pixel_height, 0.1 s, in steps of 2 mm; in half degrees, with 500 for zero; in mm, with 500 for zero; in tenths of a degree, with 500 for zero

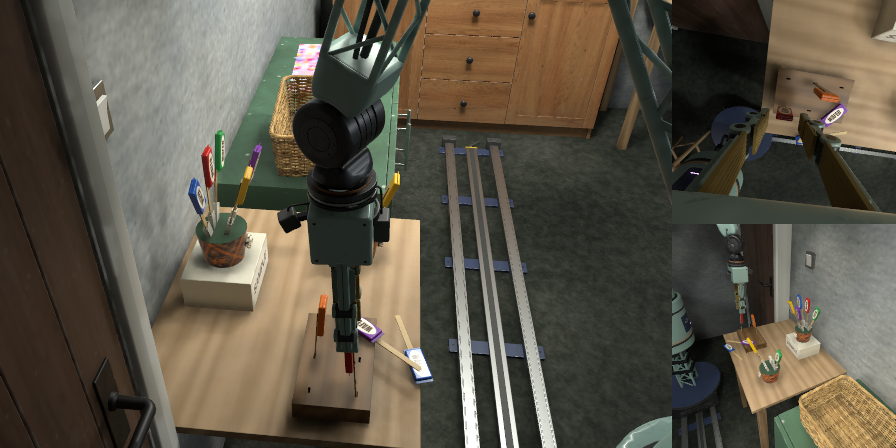R 24 702 676, 5 100 0, 8 0 100, 54. Base. Camera 1687, 0 61 80, 100 -1 0

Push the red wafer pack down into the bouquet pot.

R348333480500501500500 B500500500
